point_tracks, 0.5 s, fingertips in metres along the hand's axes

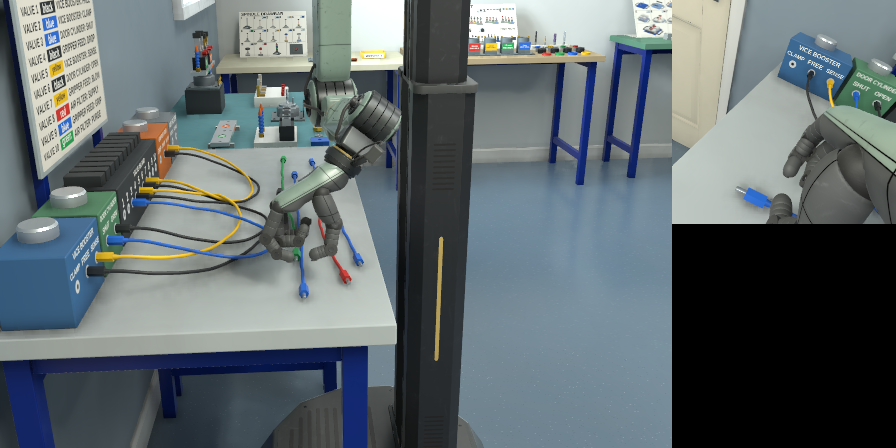R -55 62 1161, 2 99 10, -100 2 -5, 11, tips 22 35 129, 24 77 131, 8 53 89, -13 48 80. Base. Camera 1357, -1 -94 -35
0: (299.0, 186.9, 1.149)
1: (310.3, 261.0, 1.162)
2: (291.3, 261.5, 1.161)
3 thumb: (0.022, 0.035, 0.129)
4 index: (0.024, 0.077, 0.131)
5 middle: (0.008, 0.053, 0.089)
6 ring: (-0.013, 0.048, 0.080)
base: (0.000, 0.000, 0.000)

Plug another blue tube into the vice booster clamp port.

0: (299.6, 202.2, 1.148)
1: (311.8, 276.1, 1.159)
2: (292.9, 276.9, 1.158)
4 index: (0.023, 0.077, 0.131)
5 middle: (0.008, 0.052, 0.089)
